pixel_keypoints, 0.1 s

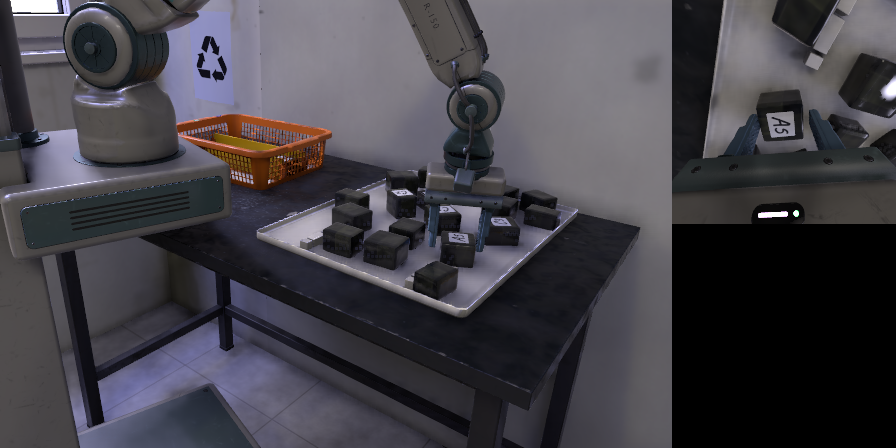R 189 25 845, -1 86 51, -98 -10 15, 62. Base. Camera 379, 3 -92 -38

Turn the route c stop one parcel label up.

R629411519646525501593517501
